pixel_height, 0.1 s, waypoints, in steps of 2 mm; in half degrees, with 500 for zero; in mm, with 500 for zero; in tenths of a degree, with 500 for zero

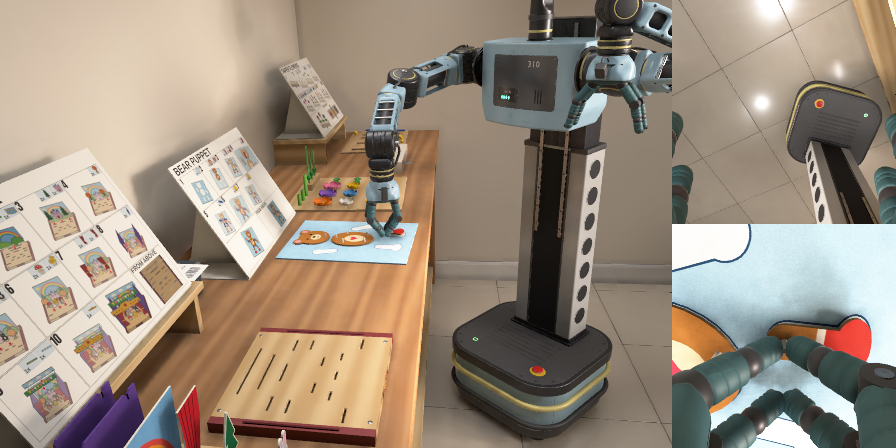R 85 536 1308, 0 100 1, 100 0 5, 0, tips 19 -8 131, 19 8 131, -19 5 131, -19 -6 130. L 531 258 1120, 0 100 0, -78 0 62, 112, tips 19 66 131, 19 -66 131, -19 -66 131, -19 66 131. Base. Camera 1343, -3 37 93, 100 7 0

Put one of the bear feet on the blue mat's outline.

R383229402500500500500t500507497i500489495m500491496r500508496 L604122543 B501501500
